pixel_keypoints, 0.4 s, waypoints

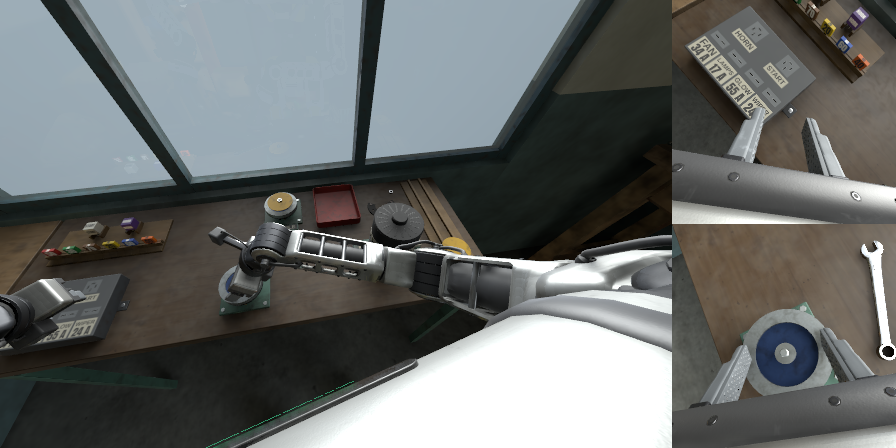R -233 132 531, -58 46 67, 8 -78 62, 76. L -508 152 411, -43 18 88, 68 -57 45, 42. Base. Head -20 52. Camera 1344, 0 -62 -79

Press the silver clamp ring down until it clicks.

R422563543399617539412562536 L168640506246604504204641504 B500500500
